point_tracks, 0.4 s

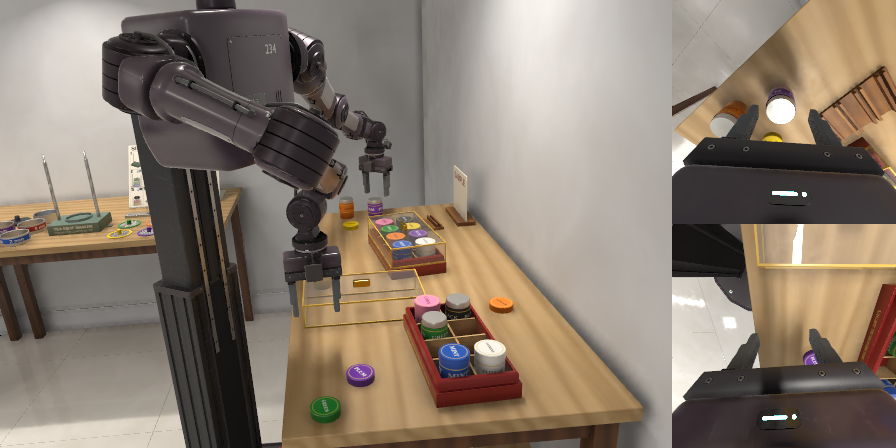R -40 168 1079, 7 94 33, 99 -11 9, 72. L 141 -114 1847, 7 94 33, 76 16 -63, 72. Base. Camera 613, -7 -94 -33
0: (310.1, 251.3, 1.040)
1: (292.6, 309.1, 1.074)
2: (337.7, 303.5, 1.083)
10: (374.0, 156.0, 1.808)
11: (386.7, 191.7, 1.818)
12: (365.2, 188.5, 1.876)
base: (0.000, 0.000, 0.000)

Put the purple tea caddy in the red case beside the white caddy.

0: (310.1, 251.3, 1.040)
1: (292.6, 309.1, 1.075)
2: (337.7, 303.5, 1.083)
10: (372.2, 166.5, 1.818)
11: (380.0, 201.2, 1.841)
12: (367.9, 199.3, 1.874)
